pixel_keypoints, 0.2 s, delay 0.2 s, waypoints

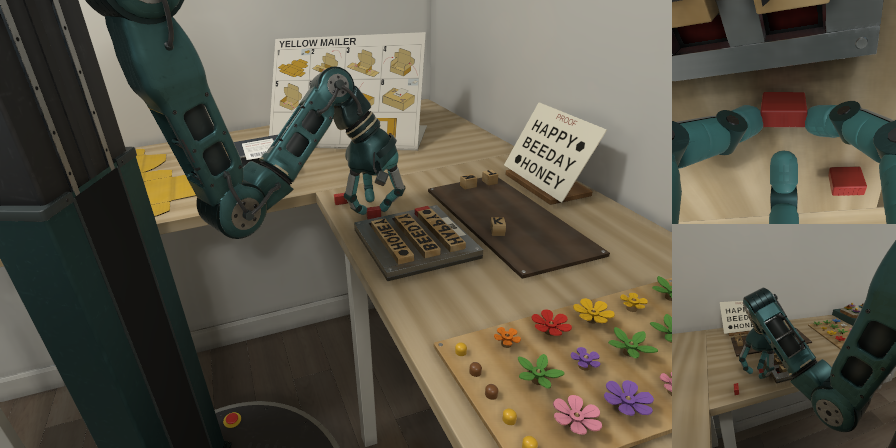R 72 -43 957, 6 76 65, -92 -20 32, 28, tips 0 -24 152, 20 12 152, -17 10 150. Base. Camera 1317, -9 -87 -49

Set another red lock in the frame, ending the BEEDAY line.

R534386498542466500527461495t500505498i495498498m501499500 B500500500
